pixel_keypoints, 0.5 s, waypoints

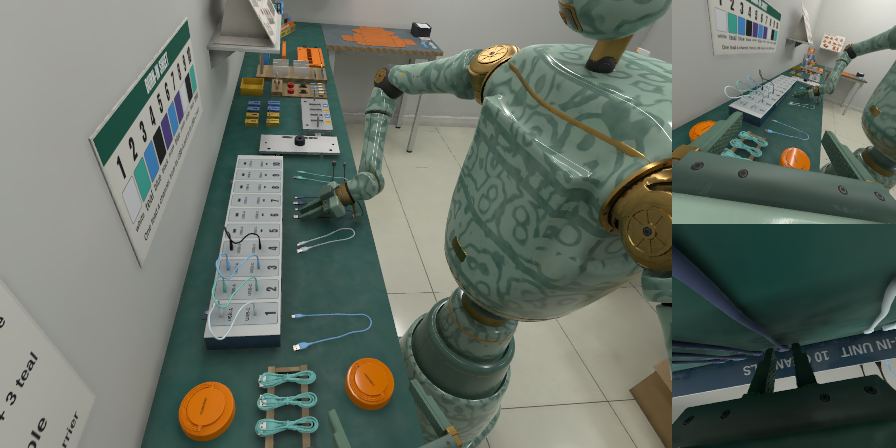R -94 -30 1080, -88 39 25, 9 67 -73, 23. L 54 238 479, -38 -48 79, 93 -18 33, 110. Base. Camera 717, 9 -74 -66

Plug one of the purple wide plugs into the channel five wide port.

R503457497467479489468485505 L593890500 B500500500
